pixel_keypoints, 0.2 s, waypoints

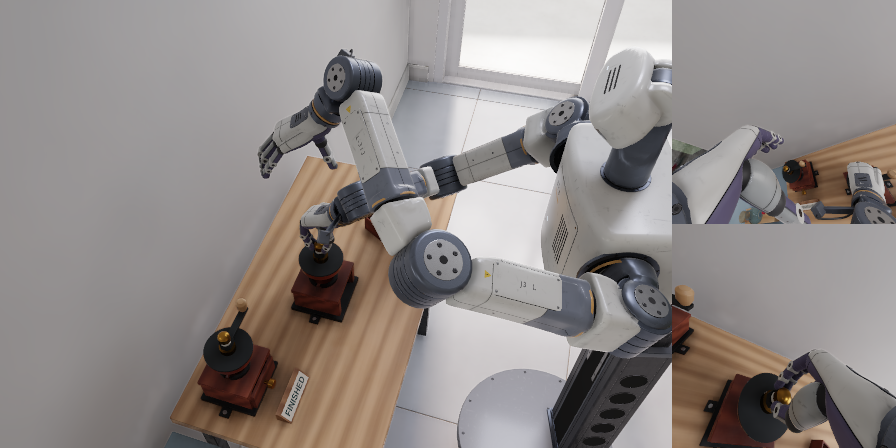R -40 51 1448, 5 66 75, -83 -39 40, 16, tips 15 31 124, 24 60 125, 7 65 125, -10 43 56, -22 42 51. L -65 -111 1141, 6 65 76, 100 1 -9, 96, tips 15 12 123, 21 -106 124, 4 -106 125, -13 -107 122, -28 -104 102. Base. Camera 1333, -6 -65 -76

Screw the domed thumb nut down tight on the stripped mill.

R479478501487533503479526500t500501500i500500500m500499499r500500500l500500500 L457332500 B500500500
